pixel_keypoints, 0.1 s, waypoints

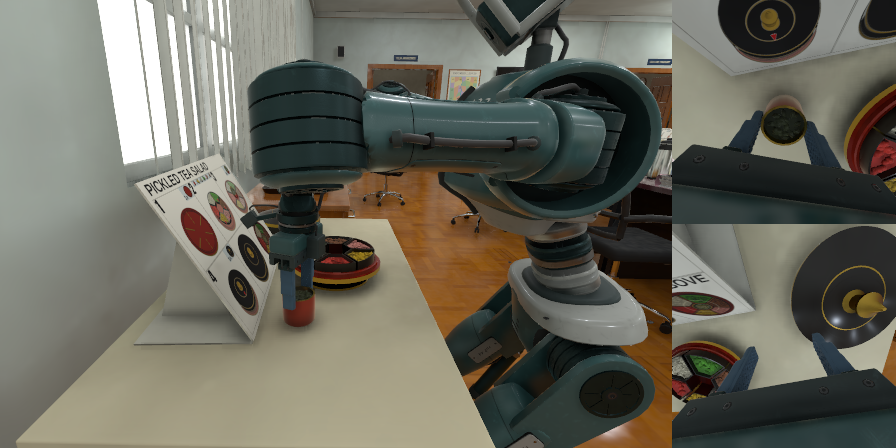R -119 -80 993, -1 96 28, -10 -28 95, 76. L -67 124 624, -2 96 29, 37 -26 89, 57. Base. Camera 359, 1 -96 -29

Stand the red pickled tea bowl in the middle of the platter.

R456393500457462500458452500 L466456505474544499457565514 B500500500
